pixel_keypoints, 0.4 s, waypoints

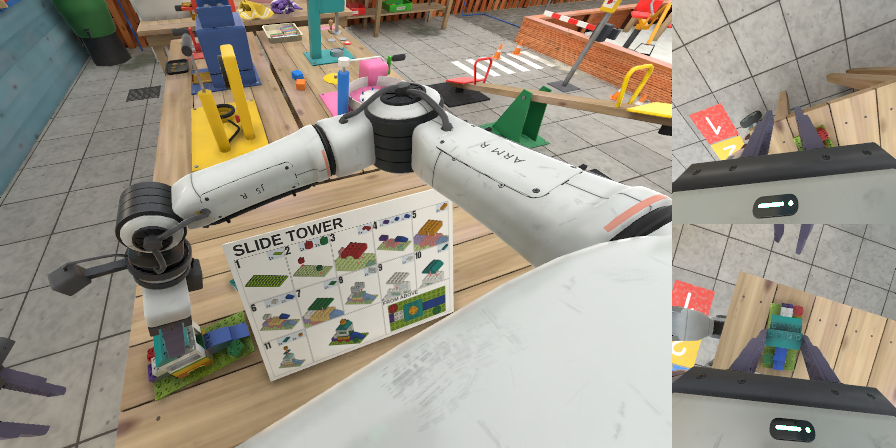R -275 179 459, -29 72 63, -47 -68 57, 63. L -452 287 419, 0 64 77, -13 -76 64, 40. Base. Head -29 50. Camera 610, 0 -64 -77

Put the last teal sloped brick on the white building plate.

R334595513343683518338627505 L135758500 B500500500
